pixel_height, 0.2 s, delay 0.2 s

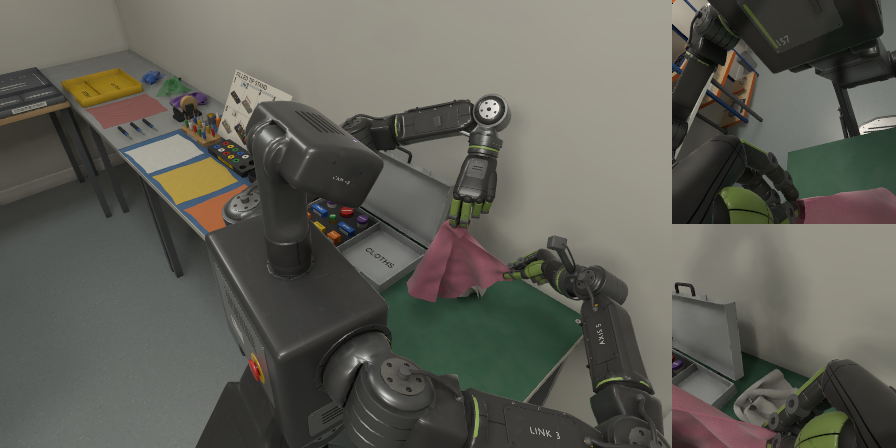R 368 705 707, -63 69 36, 50 0 87, 0, tips 16 42 125, 26 48 125, 6 47 125, -10 43 56, -22 42 51. L 248 578 741, 1 100 0, 39 -1 92, 0, tips 18 -50 122, 23 -62 124, 4 -51 124, -10 -43 56, -22 -42 51. Base. Camera 937, -1 62 79, 100 2 0

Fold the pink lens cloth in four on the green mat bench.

R521268252493501487500t503532483i492485492m498487492r500499500l501499501 L452223343500497500500t501477487i498511496m500511494r500500500l500500500 B500500500
